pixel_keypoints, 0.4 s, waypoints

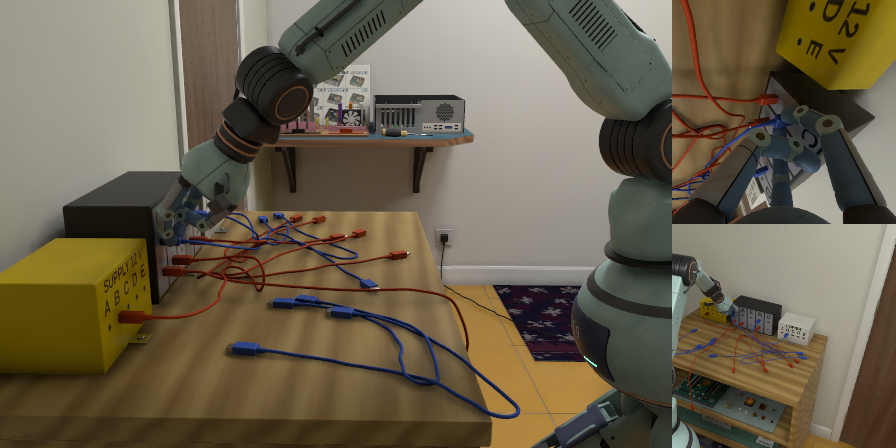R -220 15 886, -57 74 35, -78 -63 5, 22, tips 0 29 102, 10 -1 145, -17 3 149. Base. Camera 1160, -1 -96 -26

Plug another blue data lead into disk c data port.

R386415500350525501335507500t500500500i490503496m515498495 B500500500
